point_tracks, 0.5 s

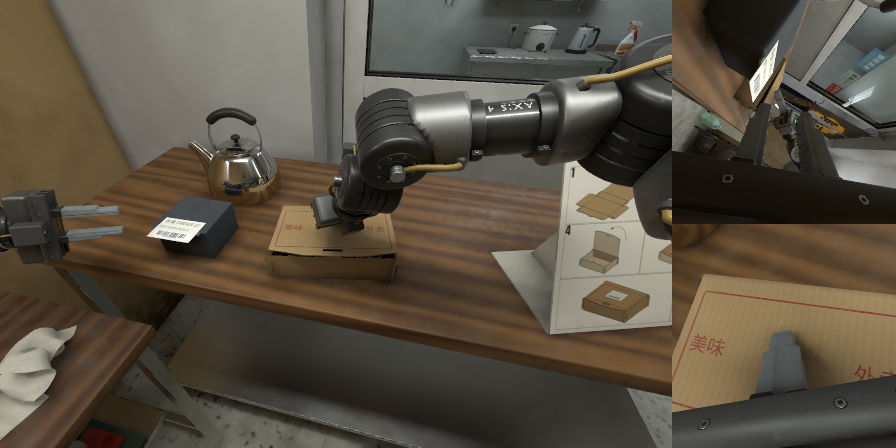R -3 -10 573, -22 20 95, 94 -21 26, 0. L -394 -6 503, 88 -10 46, 7 -94 -34, 26. Base. Head 7 39. Camera 442, 0 -77 -63
0: (349.4, 202.0, 0.458)
1: (328.6, 219.2, 0.570)
2: (338.0, 217.2, 0.575)
10: (17.2, 226.9, 0.448)
11: (109.3, 207.3, 0.495)
12: (114.4, 232.1, 0.511)
base: (0.000, 0.000, 0.000)
head: (0.120, 0.687)

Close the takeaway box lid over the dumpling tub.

0: (349.0, 180.7, 0.488)
1: (329.4, 201.3, 0.600)
2: (338.3, 199.5, 0.605)
10: (16.9, 226.8, 0.448)
11: (109.1, 207.1, 0.494)
12: (114.2, 232.0, 0.510)
